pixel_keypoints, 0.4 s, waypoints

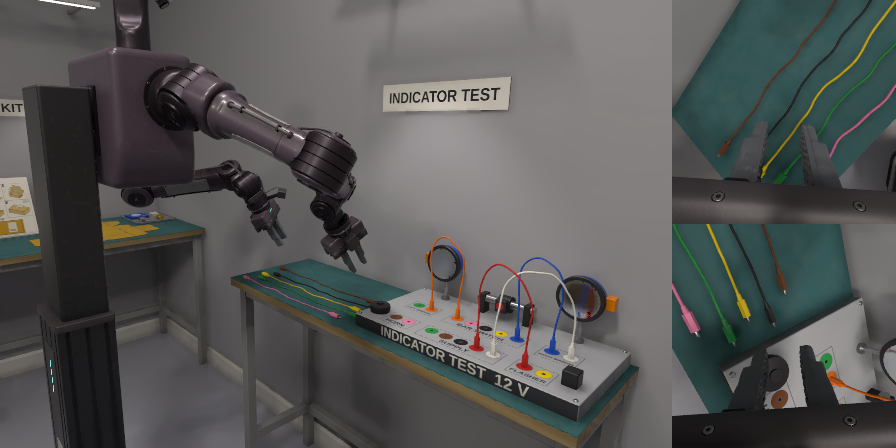R 57 105 1251, 38 74 56, 75 -60 29, 27. L -174 46 1481, 44 78 46, -19 58 -80, 28. Base. Camera 1316, 1 -98 -21

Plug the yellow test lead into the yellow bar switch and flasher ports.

R493531534515586512522567522 L425494530433542545442528538 B500500500
